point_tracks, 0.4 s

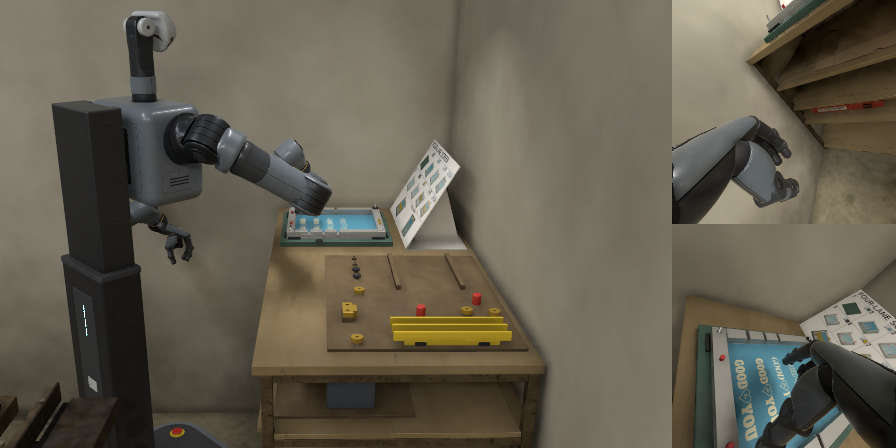R -81 -58 2167, -1 95 31, 69 -22 69, 71, tips 17 -13 122, 29 105 124, 6 43 76, -13 41 67. L -521 114 2230, -1 95 31, -69 22 -69, 30, tips 17 -24 124, 26 -70 125, 6 -70 125, -13 -41 66. Base. Camera 1597, 1 -95 -31
0: (309.9, 169.0, 2.129)
1: (299.6, 207.9, 2.136)
2: (319.8, 202.3, 2.198)
3: (0.017, -0.013, 0.122)
4: (0.029, 0.105, 0.124)
5: (0.006, 0.043, 0.076)
6: (-0.013, 0.041, 0.067)
10: (176.3, 223.1, 2.192)
11: (172.3, 259.2, 2.213)
12: (185.0, 255.3, 2.247)
13: (0.017, -0.024, 0.124)
14: (0.026, -0.070, 0.125)
15: (0.006, -0.070, 0.125)
16: (-0.013, -0.041, 0.066)
base: (0.000, 0.000, 0.000)

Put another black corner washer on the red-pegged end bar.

0: (311.7, 170.1, 2.097)
1: (302.7, 208.4, 2.116)
2: (320.5, 205.0, 2.153)
3: (0.017, 0.002, 0.124)
4: (0.027, 0.086, 0.120)
5: (0.006, 0.044, 0.076)
6: (-0.014, 0.041, 0.067)
10: (176.3, 223.1, 2.192)
11: (172.3, 259.2, 2.213)
12: (185.1, 255.3, 2.247)
15: (0.006, -0.070, 0.124)
